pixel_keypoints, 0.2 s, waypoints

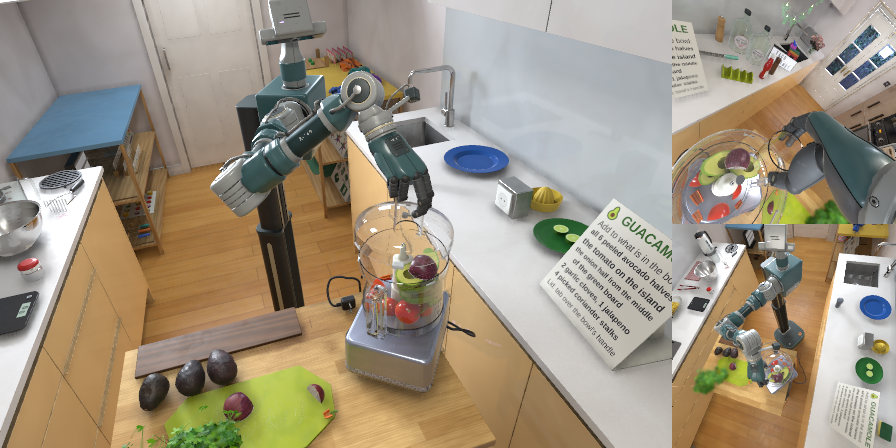R 140 -40 829, 11 81 57, 53 44 -73, 48, tips 15 14 125, 24 78 126, 5 76 125, -10 43 56, -22 42 51. Base. Camera 886, -7 -82 -56

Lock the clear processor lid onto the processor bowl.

R569401516562474509581492522t503535491i498480496m500485496r500500500l500500500 B500500500
